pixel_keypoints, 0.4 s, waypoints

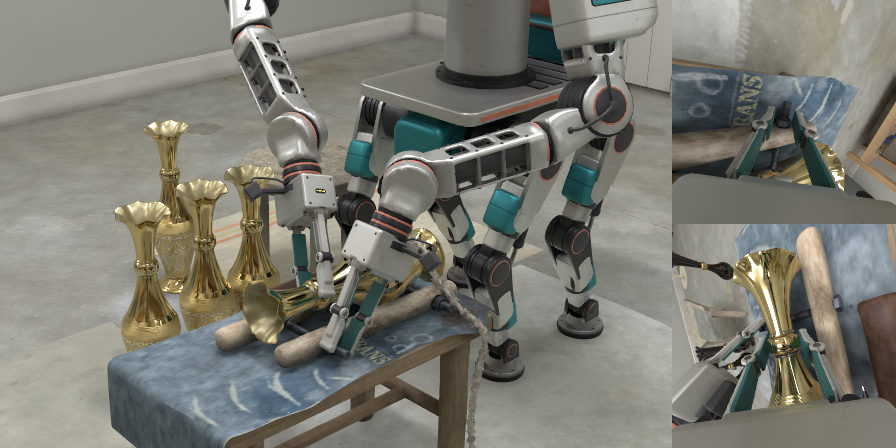R -32 105 1753, 12 95 -28, -51 30 80, 49. L 6 178 1691, -41 91 -1, -63 -29 -73, 30. Camera 1152, 0 -92 -39

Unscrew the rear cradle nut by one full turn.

R470490500488592504470606497 L536570503497673505509681497
